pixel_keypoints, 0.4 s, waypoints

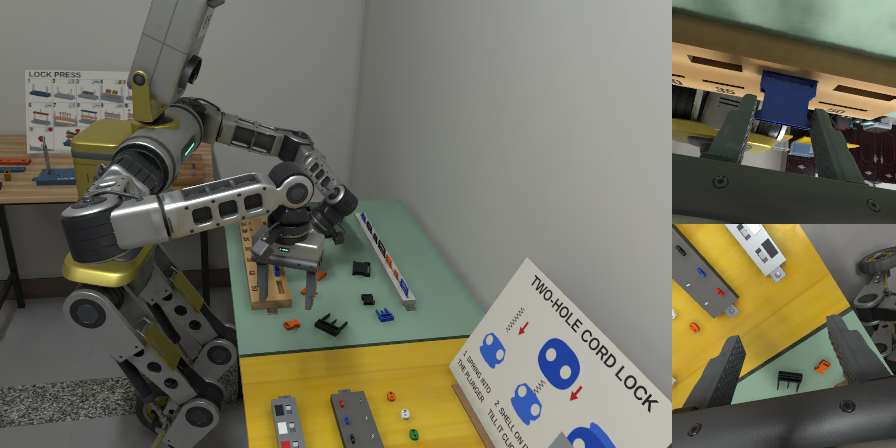R -85 126 996, -7 89 45, -98 -15 15, 70. L -138 83 1425, -73 67 14, 22 43 -88, 46. Base. Camera 790, 7 -89 -45

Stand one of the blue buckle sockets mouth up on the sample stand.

R452515500 L482509505446562506443545500 B499500500
